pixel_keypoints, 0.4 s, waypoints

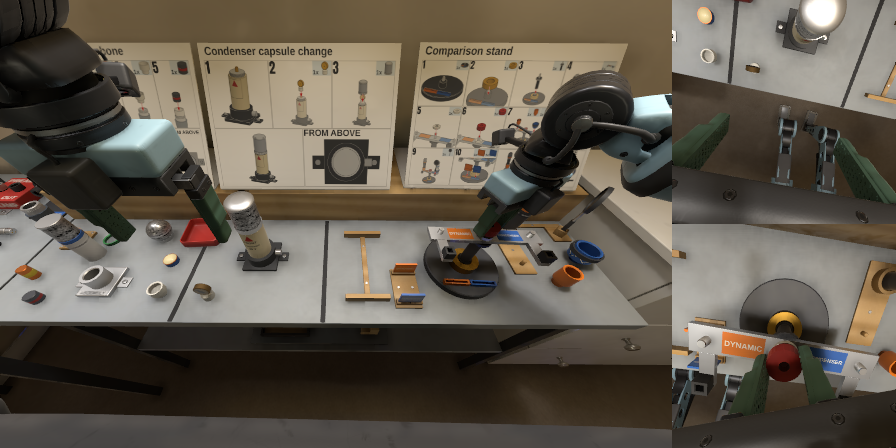R 288 4 419, 0 65 76, 93 -27 23, 32. L -195 7 265, 0 66 75, 100 1 -2, 110. Base. Head 1 49. Camera 466, 0 -66 -75

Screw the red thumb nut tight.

R694424502645499525657505479 L252362503 E501500
